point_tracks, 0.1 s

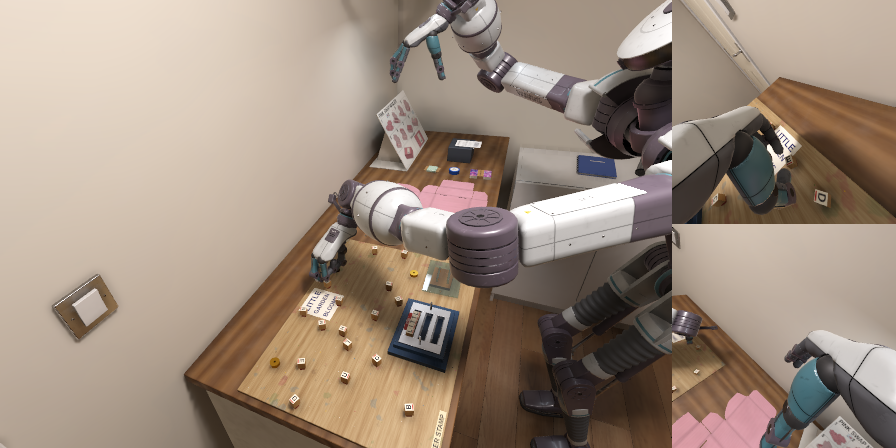R 259 -467 1140, 8 83 56, -98 -3 19, 119, tips 21 -14 152, 30 130 154, 6 130 155. L -15 153 1085, 9 82 56, 67 -47 57, 15, tips 24 -33 134, 26 -83 136, 9 -54 93. Base. Camera 1644, -8 -83 -56
0: (419.0, 31.9, 1.073)
1: (440.0, 73.7, 1.127)
2: (394.8, 75.6, 1.153)
3: (0.021, -0.014, 0.152)
4: (0.030, 0.130, 0.154)
5: (0.006, 0.130, 0.155)
10: (325.7, 242.4, 1.018)
11: (333.9, 270.9, 1.095)
12: (326.0, 277.3, 1.075)
13: (0.024, -0.033, 0.134)
14: (0.026, -0.083, 0.136)
15: (0.009, -0.054, 0.093)
base: (0.000, 0.000, 0.000)

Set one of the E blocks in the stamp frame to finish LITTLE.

0: (420.0, 31.2, 1.069)
1: (440.9, 73.2, 1.123)
2: (395.5, 75.1, 1.149)
10: (325.6, 243.7, 1.022)
11: (333.3, 272.2, 1.099)
12: (325.3, 278.7, 1.078)
15: (0.009, -0.054, 0.092)
